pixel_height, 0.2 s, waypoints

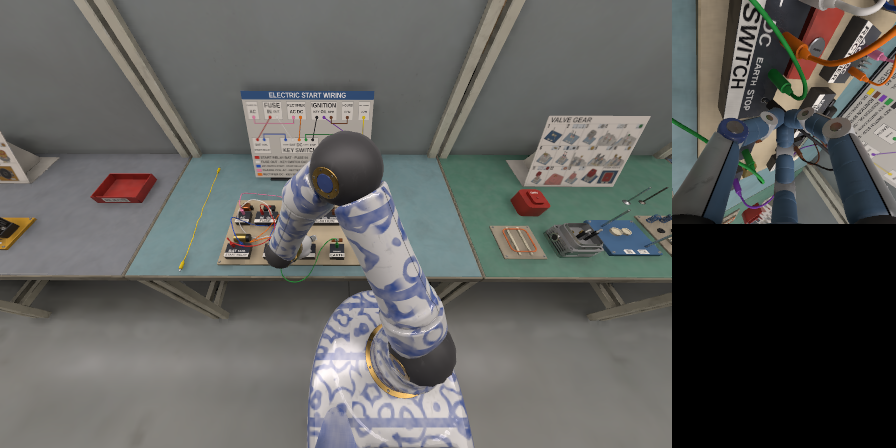R -109 689 407, 10 79 60, 15 -61 78, 0, tips 0 -7 148, 6 5 145, -7 5 145. Base. Head 0 55. Camera 769, 0 82 57, 100 0 0

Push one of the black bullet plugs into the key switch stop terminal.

R306241077498500500500t500502499i487495491m512497494 B500500500
